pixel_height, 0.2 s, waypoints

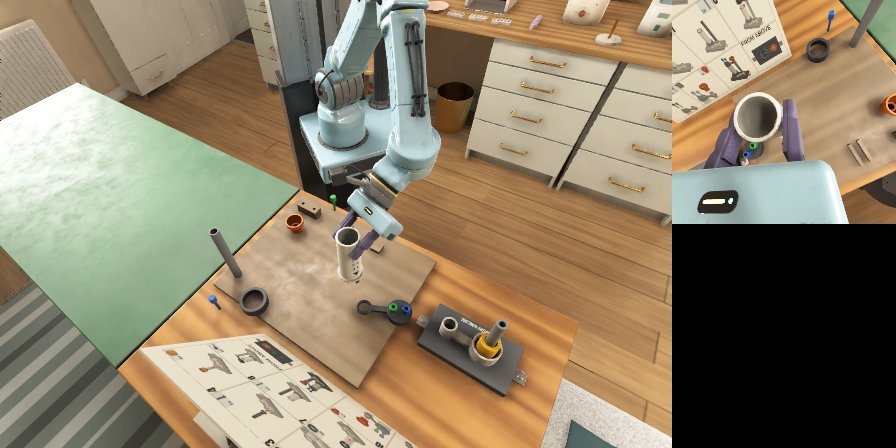R -31 506 388, -68 57 -46, -56 0 83, 42. Camera 701, -6 77 63, 100 8 0

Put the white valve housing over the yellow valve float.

R354239207500473500491
